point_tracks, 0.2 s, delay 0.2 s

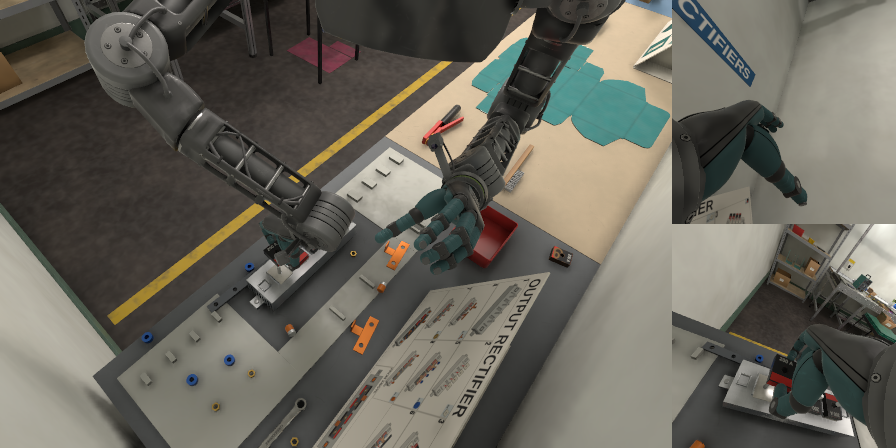R -114 60 815, -11 64 76, -63 -64 45, 25, tips 17 20 106, 16 74 107, 6 45 63, -10 42 56. L 81 21 493, -83 52 -21, -29 -7 96, 96, tips 15 12 123, 21 -106 124, 4 -106 125, -13 -107 122. Base. Camera 805, 3 -58 -81
0: (278.8, 213.9, 0.724)
1: (285.0, 260.4, 0.805)
2: (272.4, 245.6, 0.825)
3: (0.017, 0.020, 0.106)
4: (0.016, 0.074, 0.107)
5: (0.006, 0.045, 0.063)
6: (-0.010, 0.042, 0.056)
10: (475.1, 190.2, 0.519)
11: (382.5, 235.3, 0.549)
12: (425.3, 245.4, 0.438)
13: (0.015, 0.012, 0.123)
14: (0.021, -0.106, 0.124)
15: (0.004, -0.106, 0.125)
16: (-0.013, -0.107, 0.122)
base: (0.000, 0.000, 0.000)

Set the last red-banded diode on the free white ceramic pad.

0: (279.6, 217.9, 0.733)
1: (283.4, 261.0, 0.818)
2: (274.9, 251.4, 0.831)
3: (0.017, 0.029, 0.104)
4: (0.018, 0.064, 0.104)
5: (0.006, 0.044, 0.064)
10: (475.2, 190.1, 0.519)
11: (382.6, 235.3, 0.549)
12: (425.4, 245.4, 0.438)
